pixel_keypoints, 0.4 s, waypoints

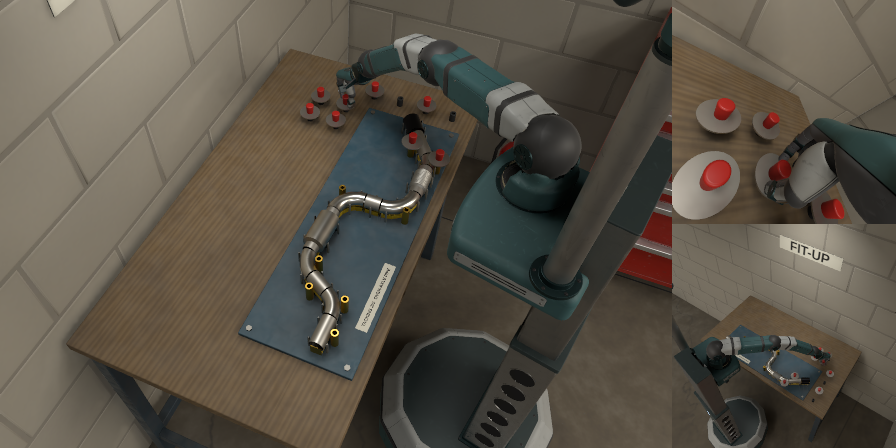R 31 -381 1870, 0 60 80, -45 -71 54, 18, tips 15 24 124, 15 70 126, 6 43 74. Base. Camera 2162, 0 -60 -80

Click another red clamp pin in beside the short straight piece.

R510265500511317502507308499t500504501i500494500m500500500 B500500500
